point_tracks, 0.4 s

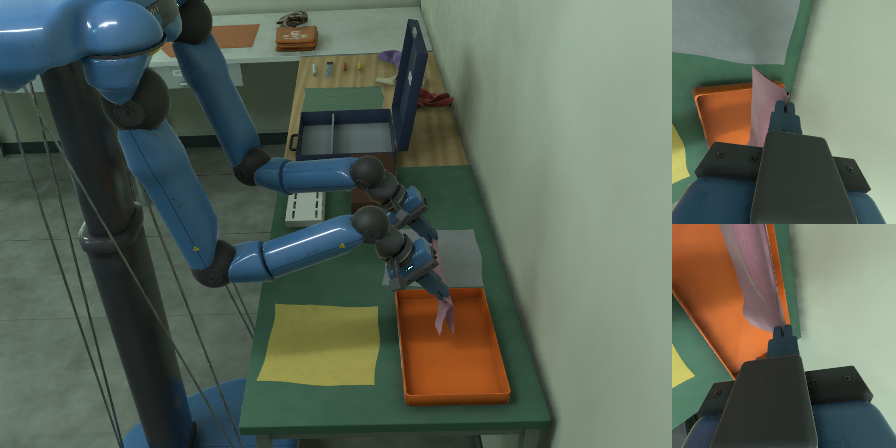R 218 139 1377, 68 61 41, 73 -56 -38, 2. L 220 25 1544, 68 61 41, 74 -55 -39, 3. Base. Camera 1070, -5 -83 -56
0: (403.4, 255.7, 1.328)
1: (436.1, 292.9, 1.381)
2: (444.7, 287.2, 1.373)
10: (396.9, 201.6, 1.495)
11: (433.8, 231.3, 1.539)
12: (426.1, 236.6, 1.548)
base: (0.000, 0.000, 0.000)

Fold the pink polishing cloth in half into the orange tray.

0: (425.0, 269.6, 1.293)
1: (459.3, 306.5, 1.344)
2: (468.5, 300.3, 1.335)
10: (415.9, 213.0, 1.460)
11: (454.8, 241.8, 1.502)
12: (446.6, 247.7, 1.512)
